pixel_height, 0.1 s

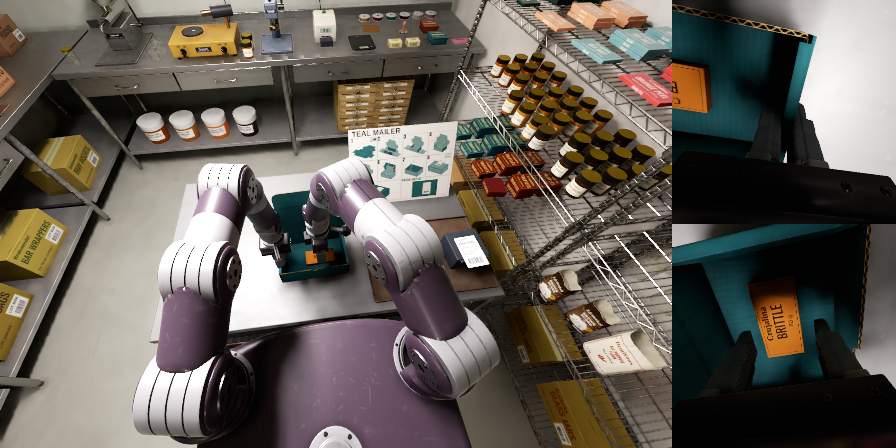R -55 832 446, 0 100 0, 16 0 -99, 62. L -193 854 428, 0 100 0, -99 0 -16, 13. Base. Head -8 56. Camera 901, 0 83 56, 100 0 0

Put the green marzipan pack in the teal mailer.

R325244110500501500500 L280257047500500500487 B500500500
